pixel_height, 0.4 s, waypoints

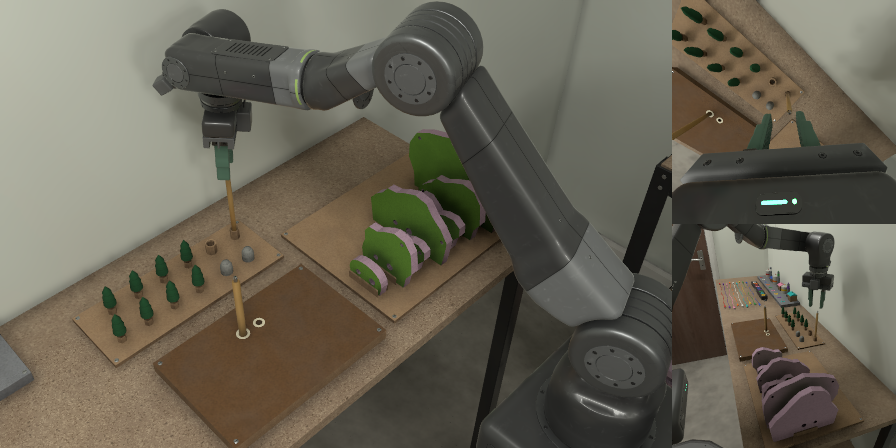R -185 798 997, -6 100 0, 1 0 100, 34. Base. Camera 972, 0 68 73, 100 1 0

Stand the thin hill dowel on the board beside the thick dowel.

R228190107500500501500
